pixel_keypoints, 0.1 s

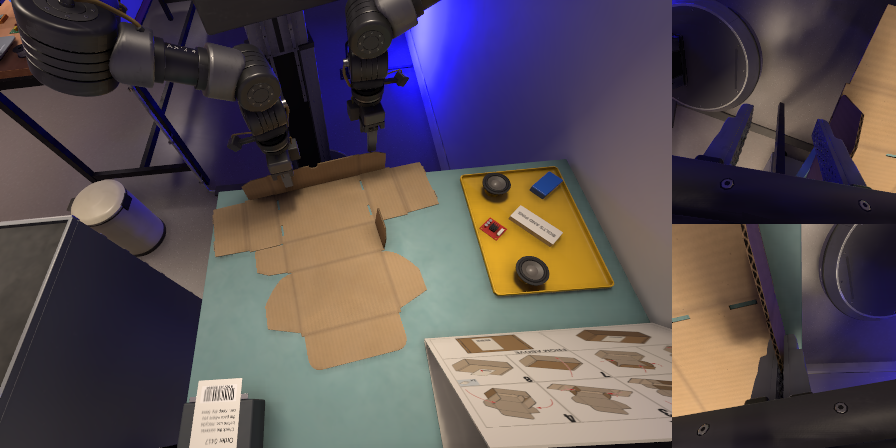R -117 -106 794, 10 51 86, -22 -83 52, 3. L 80 -218 817, 9 49 87, 23 84 -49, 58. Base. Camera 1522, -9 -49 -87

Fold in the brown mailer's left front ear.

R439382501452438504451430499 L536327495 B500500500
